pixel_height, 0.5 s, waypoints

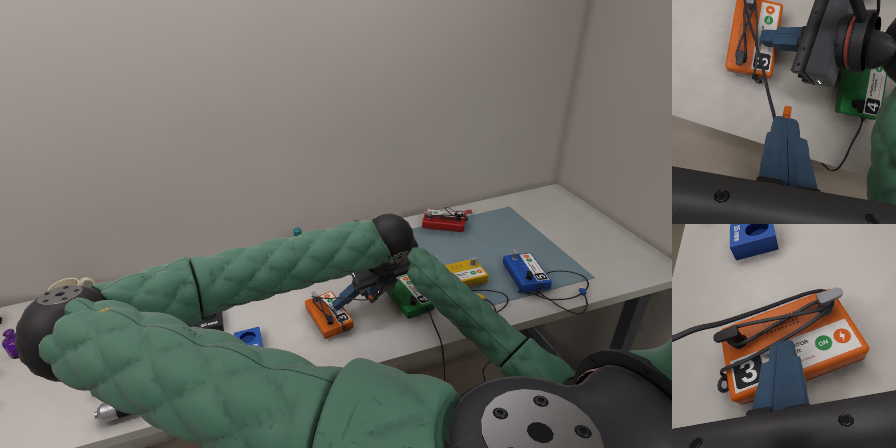R -60 802 878, -77 60 -20, -26 -1 97, 0. L 24 661 766, -15 90 41, 93 -2 38, 0. Camera 845, -4 54 84, 100 8 0

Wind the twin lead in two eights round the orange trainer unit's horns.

R337306034500500498500 L384328075500499499501
